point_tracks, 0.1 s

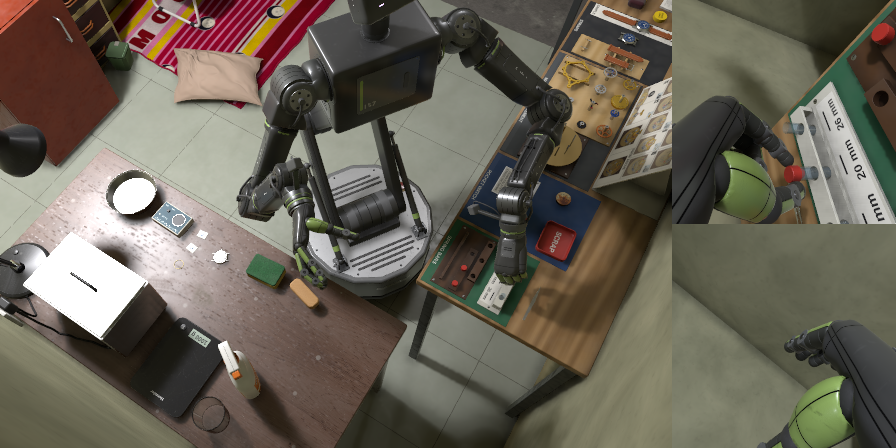R 4 69 1220, 83 52 -21, -56 73 -40, 96, tips 15 -12 123, 21 106 124, 4 106 125, -13 107 122, -28 104 102. L 454 136 1563, 42 55 73, 39 -83 40, 7, tips 15 -30 124, 16 -61 126, 7 -44 67, -10 -42 60, -22 -40 55. Base. Camera 2338, -3 -44 -90
0: (288.8, 226.2, 1.245)
1: (352.8, 235.8, 1.243)
2: (320.9, 279.0, 1.196)
3: (0.015, -0.012, 0.123)
4: (0.021, 0.106, 0.124)
5: (0.004, 0.106, 0.125)
6: (-0.013, 0.107, 0.122)
7: (-0.028, 0.104, 0.102)
10: (500.5, 252.0, 1.476)
11: (512.2, 271.2, 1.568)
12: (509.2, 280.3, 1.557)
13: (0.015, -0.030, 0.124)
14: (0.016, -0.061, 0.126)
15: (0.007, -0.044, 0.067)
16: (-0.010, -0.042, 0.060)
17: (-0.022, -0.040, 0.055)
base: (0.000, 0.000, 0.000)

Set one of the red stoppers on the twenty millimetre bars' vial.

0: (288.8, 226.1, 1.245)
1: (352.8, 235.8, 1.243)
2: (320.9, 278.9, 1.196)
10: (500.5, 252.0, 1.476)
11: (512.5, 270.2, 1.569)
12: (508.9, 281.3, 1.556)
13: (0.015, -0.027, 0.124)
14: (0.016, -0.065, 0.126)
15: (0.007, -0.044, 0.068)
16: (-0.010, -0.042, 0.061)
